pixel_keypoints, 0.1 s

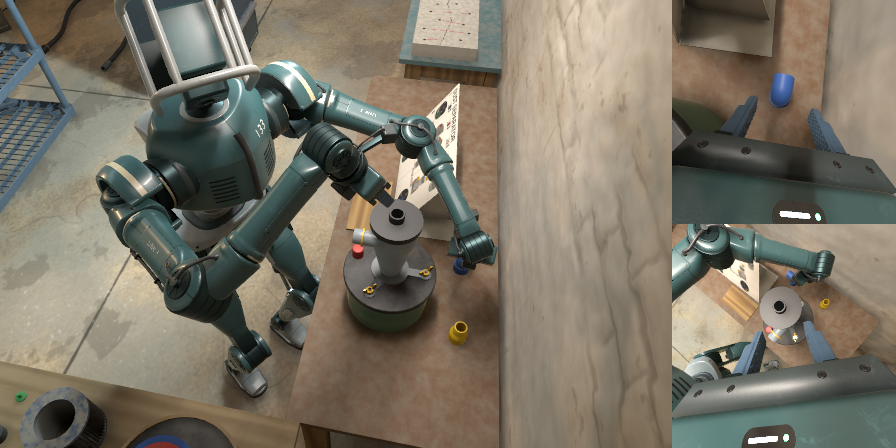R 75 -62 921, 42 26 87, 63 61 -48, 54. L 354 81 1304, 18 14 97, 95 22 -20, 71. Base. Camera 1198, -1 -62 -78

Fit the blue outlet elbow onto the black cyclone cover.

R514416500 L635542505647552505612542504 B500500500
